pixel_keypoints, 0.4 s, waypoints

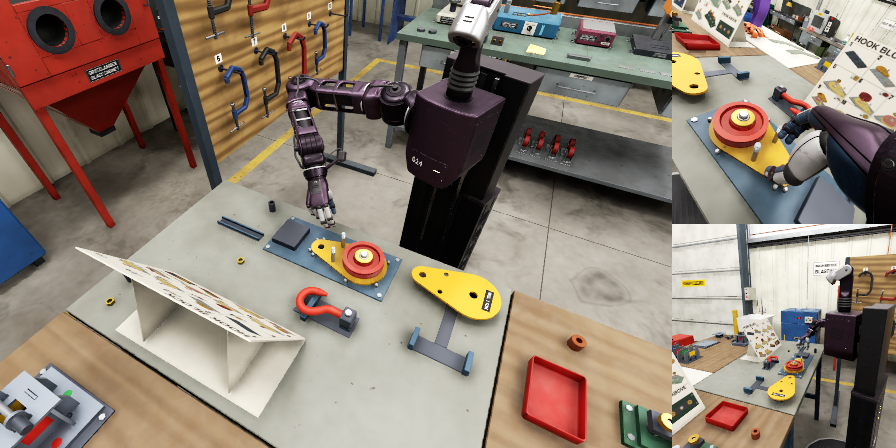R -11 -19 966, 33 70 63, -13 69 -71, 40, tips 13 13 104, 20 65 105, 5 66 105, -8 34 56, -18 33 50. Base. Camera 787, 2 -71 -71

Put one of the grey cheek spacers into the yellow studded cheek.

R459415562481462532471477545t500501500i500500500m500499501r500500501l500500501 B500500500
